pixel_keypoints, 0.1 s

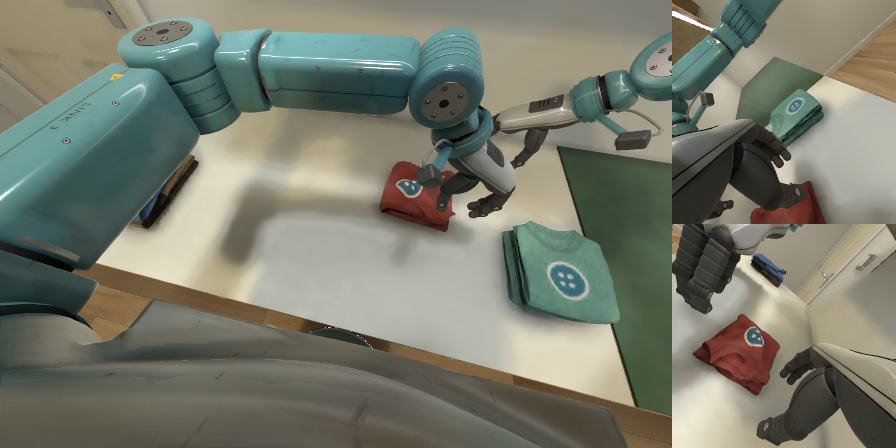R 325 -137 468, 0 47 88, -87 -43 23, 64, tips 15 7 125, 21 87 125, 4 86 125. L 212 -28 386, 0 47 88, -99 -12 7, 37, tips 15 -21 124, 21 -73 125, 4 -73 125. Base. Head 12 62. Camera 452, 0 -47 -88

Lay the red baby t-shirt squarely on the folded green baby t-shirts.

R698318497675413492632386503t500500500i500500500m500500500 L644391483589467486619472489t500500500i500500500m500500500
